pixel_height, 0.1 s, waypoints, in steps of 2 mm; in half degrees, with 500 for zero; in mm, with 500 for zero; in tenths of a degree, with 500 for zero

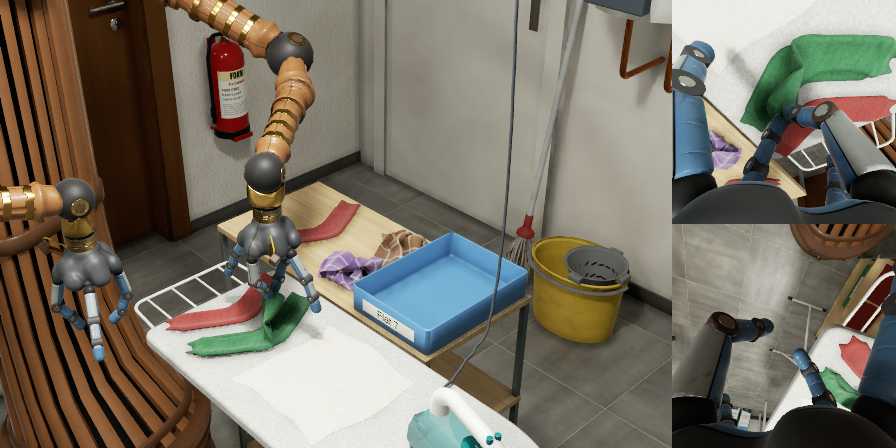R -516 1150 1546, 0 100 0, 96 0 26, 46, tips 0 -33 179, 146 0 158, 0 33 179, -146 0 157. L -161 1153 1647, 0 100 1, -57 0 -82, 0, tips 0 13 178, 115 0 177, -1 -6 178, -120 0 176. Base. Camera 2124, -1 52 86, 100 2 0

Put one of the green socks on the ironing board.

R096318487500500500501t500500500i501500499m500500500r500500500 L274291479500497499500t500476484i500500500m500534473r501500501 B500500500
